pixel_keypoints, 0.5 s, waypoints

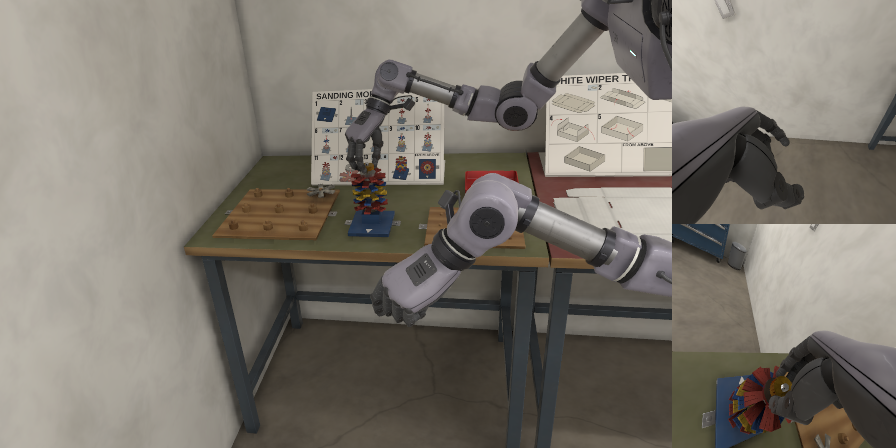R 83 -153 1407, 11 87 48, -79 37 -49, 26, tips 15 26 124, 22 66 126, 5 68 125, -12 43 56, -28 40 50. L 108 132 861, 3 65 76, 94 -29 20, 36, tips 15 -11 124, 24 -82 126, 5 -43 74, -11 -40 66, -27 -38 59. Base. Camera 1494, -10 -88 -47

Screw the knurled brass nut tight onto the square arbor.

R527346501535413487525411513t503521493i499488496m500490497r500500500l500500500 L571555499583613500548632499t500501500i500500500m500499499r500500500l500500500 B500500500
